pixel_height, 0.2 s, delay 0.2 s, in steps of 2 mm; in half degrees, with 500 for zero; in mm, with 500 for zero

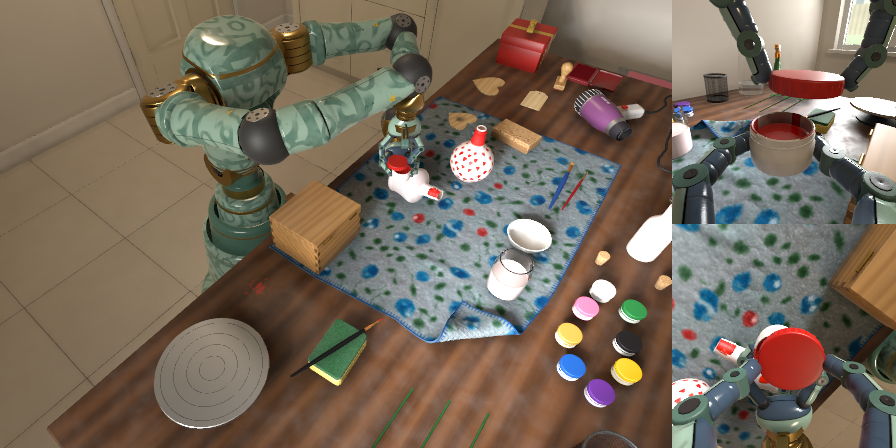R 120 526 634, 1 100 0, -100 1 4, 35, tips 0 -19 96, 0 27 97. L 126 568 642, -4 0 -100, -100 0 4, 28, tips 0 19 96, 0 -20 96. Camera 1463, 0 75 67, 100 0 0

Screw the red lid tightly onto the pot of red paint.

R404160464500500500485t500506499i500491499 L399172448500500500485t500471484i500540472
